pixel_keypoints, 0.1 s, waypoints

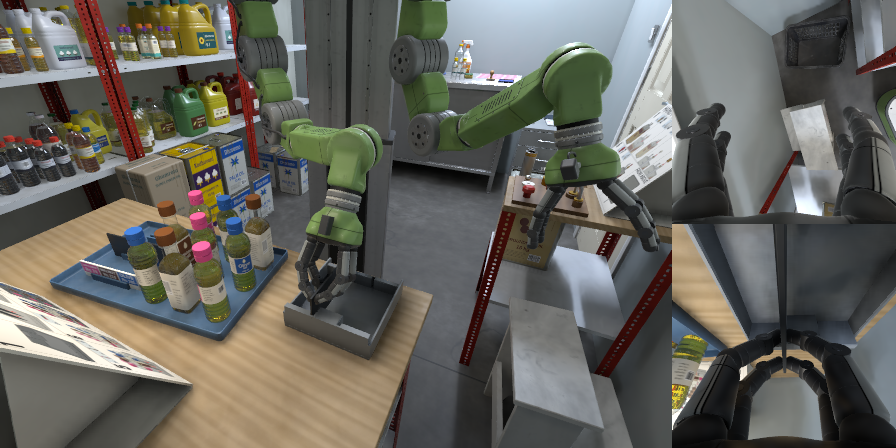R -27 120 575, -24 97 3, 89 23 -39, 0, tips 18 -6 146, 18 7 146, -18 7 146, -18 -6 146. L 401 24 533, 20 97 15, -68 3 73, 126, tips 18 74 147, 18 -74 147, -18 -74 147, -18 74 147. Base. Camera 472, -1 -86 -52

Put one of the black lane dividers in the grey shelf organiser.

R500505505478603505488609505t500522487i500469480m500469480r500531480 L741410500 B500500500
